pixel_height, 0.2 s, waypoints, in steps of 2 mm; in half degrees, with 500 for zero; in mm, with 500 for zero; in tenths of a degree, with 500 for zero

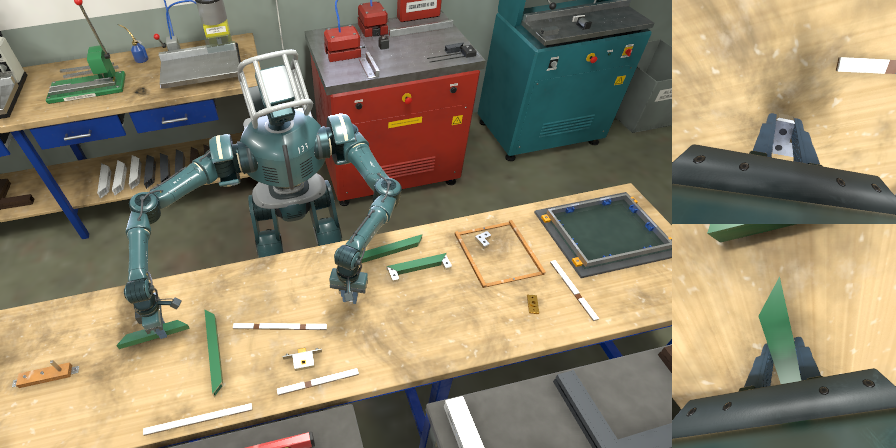R -619 1310 791, 1 100 -1, 30 -1 -95, 30. L -25 1294 876, 0 100 0, -97 0 23, 22. Base. Camera 2250, -4 73 68, 100 5 0

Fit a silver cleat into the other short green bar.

R165322484500518500470 L351303463500501500478 B500500500
